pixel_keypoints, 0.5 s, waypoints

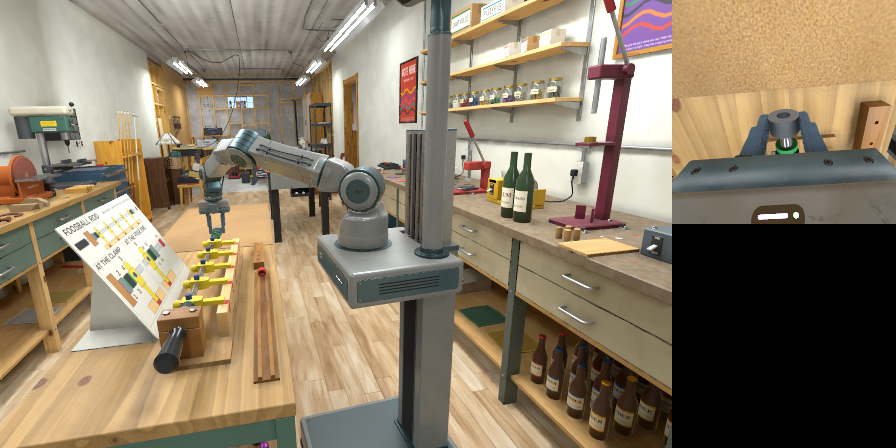R -469 25 1494, 3 97 25, 98 -8 19, 37. Base. Camera 457, -3 -97 -25

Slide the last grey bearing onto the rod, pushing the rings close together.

R377466468374514470387512468 B500500500
